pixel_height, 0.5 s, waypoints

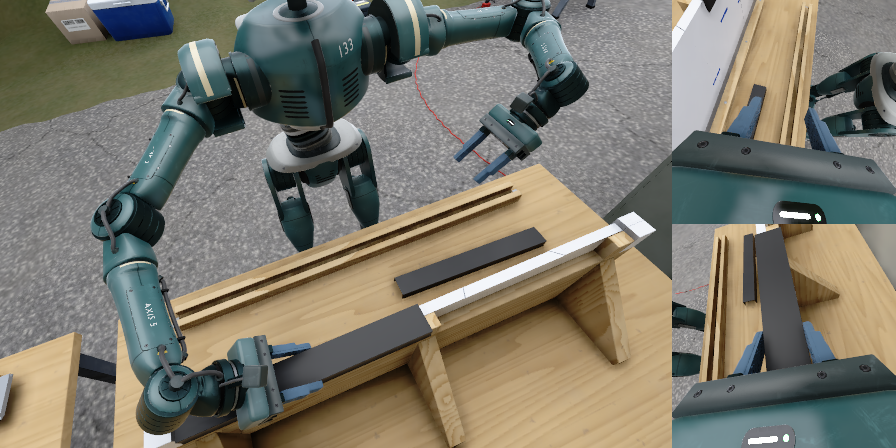R -93 551 99, 72 64 27, 36 0 -93, 52. L 246 493 479, -69 67 -27, -36 1 93, 62. Base. Camera 803, -7 82 57, 100 8 0

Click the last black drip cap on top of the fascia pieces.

R307366255500499502523 L469165310
